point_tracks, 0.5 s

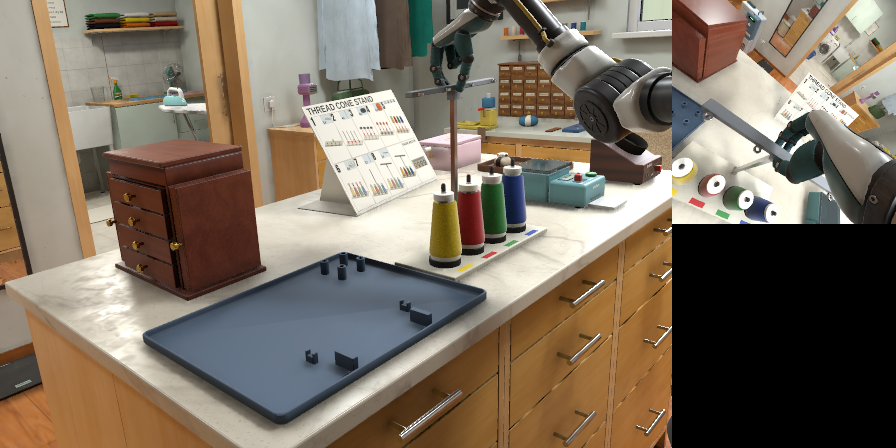R 220 -263 1136, 7 95 31, -73 -17 67, 13, tips 15 32 124, 24 60 125, 6 59 125, -10 43 56, -22 41 51. Base. Camera 416, -7 -95 -29
0: (450.9, 16.8, 1.099)
1: (458.7, 83.9, 1.125)
2: (443.8, 83.6, 1.147)
3: (0.015, 0.032, 0.124)
4: (0.024, 0.060, 0.125)
5: (0.006, 0.059, 0.125)
6: (-0.010, 0.043, 0.056)
7: (-0.022, 0.041, 0.051)
base: (0.000, 0.000, 0.000)

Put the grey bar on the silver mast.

0: (450.7, 8.7, 1.096)
1: (463.3, 76.2, 1.115)
2: (439.2, 76.1, 1.151)
3: (0.015, 0.022, 0.124)
4: (0.024, 0.071, 0.125)
5: (0.006, 0.071, 0.126)
6: (-0.010, 0.042, 0.059)
7: (-0.022, 0.040, 0.054)
